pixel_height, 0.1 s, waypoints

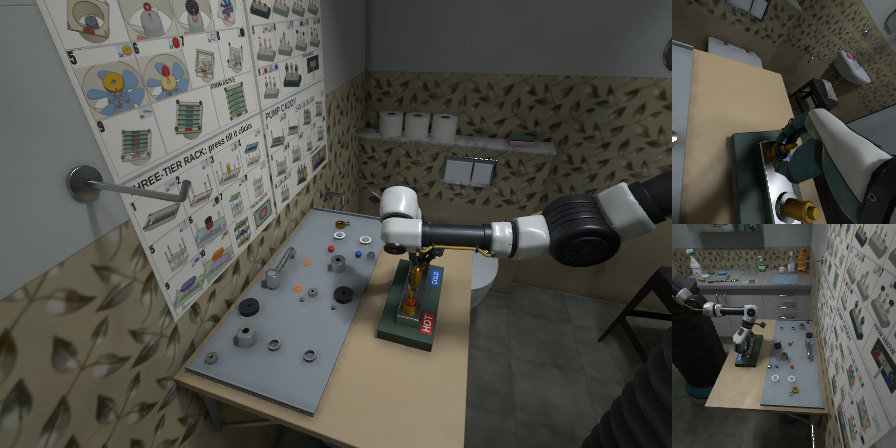R 197 554 672, 0 100 0, 85 0 53, 19, tips 14 30 124, 24 64 125, 6 63 125, -10 43 56, -22 42 51. Base. Camera 638, -2 55 84, 100 3 0

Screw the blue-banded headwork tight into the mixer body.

R420258084500499500485t501504499i500498499m500499499r500500500l501499501 B500500500
